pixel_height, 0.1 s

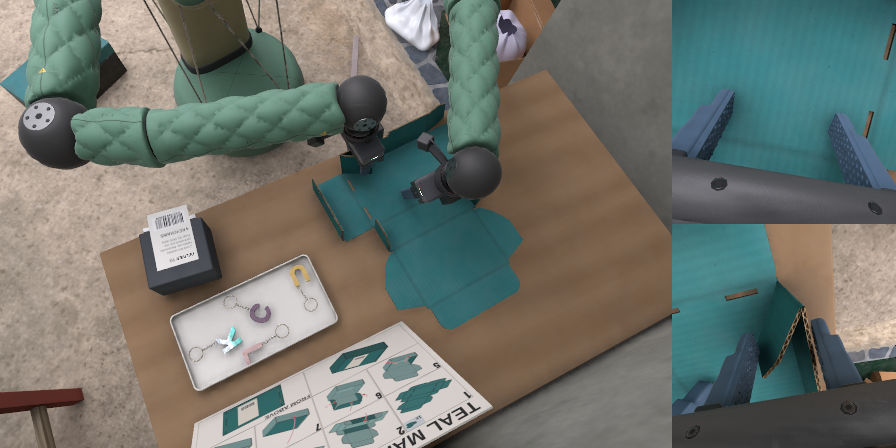R 67 806 428, 6 100 3, -47 0 88, 45. L 208 832 383, -17 93 32, 88 0 47, 79. Base. Camera 849, 2 94 33, 100 -2 0

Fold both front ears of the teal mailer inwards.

R357158042500500500460 L421185004501501501501 B500500500
